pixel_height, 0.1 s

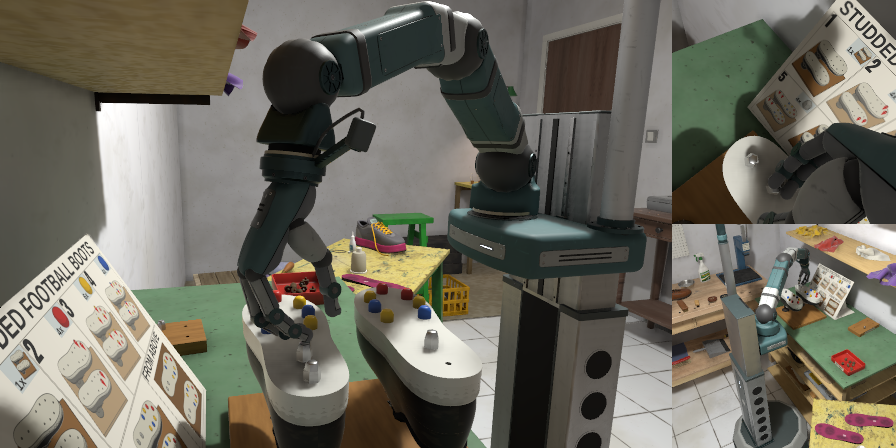R -20 185 462, 47 87 12, -79 48 -37, 23, tips 15 28 124, 24 65 125, 7 66 126. Base. Camera 409, 0 19 98, 100 -1 0

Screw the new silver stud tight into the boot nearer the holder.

R311315224505440509499t500500500i500500500m500500500 B500500500
